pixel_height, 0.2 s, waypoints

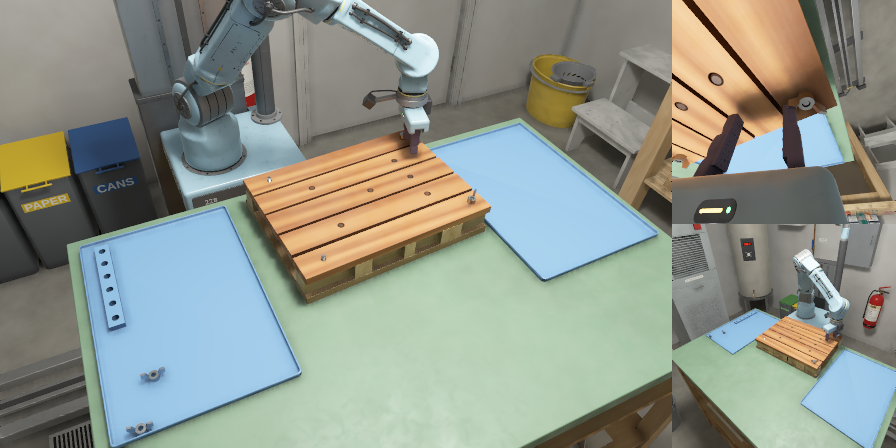R 166 719 1044, 0 100 0, -15 0 99, 49. Base. Camera 821, 0 69 72, 100 0 0

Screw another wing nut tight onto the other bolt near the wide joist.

R397132102500500500500 B500500500
